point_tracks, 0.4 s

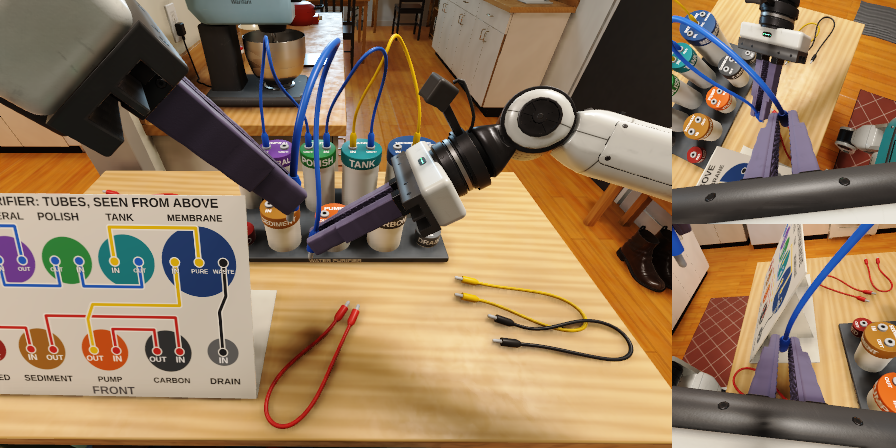R -19 18 398, -83 45 33, 6 -51 86, 13. L -44 -29 248, 49 42 77, 50 59 -64, 12. Base. Head 0 43. Camera 507, 0 -73 -68
0: (405.1, 191.5, 0.358)
1: (318.4, 244.2, 0.384)
2: (321.1, 230.1, 0.412)
10: (129.5, 64.9, 0.156)
11: (287.8, 197.6, 0.238)
12: (272.0, 176.5, 0.258)
base: (0.000, 0.000, 0.000)
head: (0.001, 0.751)

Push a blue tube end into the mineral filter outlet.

0: (395.7, 178.6, 0.370)
1: (313.2, 223.9, 0.409)
2: (316.2, 216.2, 0.426)
10: (136.5, 70.9, 0.182)
11: (274.2, 182.5, 0.269)
12: (265.4, 171.3, 0.282)
